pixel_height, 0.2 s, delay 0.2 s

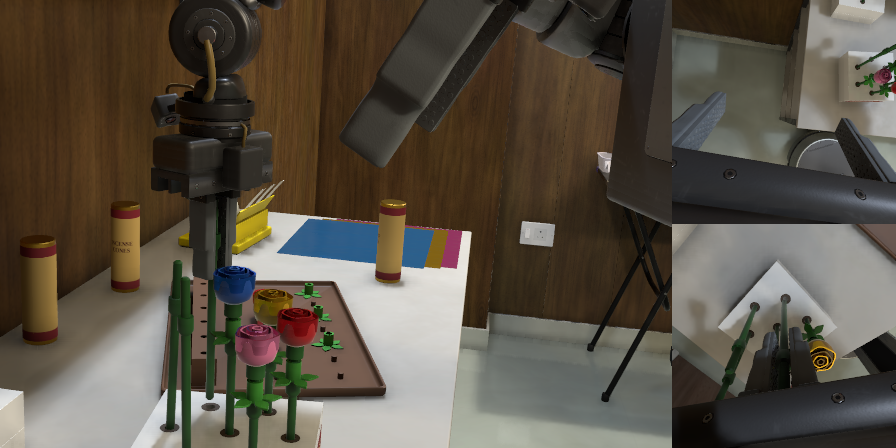R -101 233 769, 1 100 0, 58 0 82, 12. L 34 42 385, -48 87 13, 27 0 96, 110. Base. Camera 451, 1 24 97, 100 -6 0

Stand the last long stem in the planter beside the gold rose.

R212271208500500500488 L406113409 B500500500
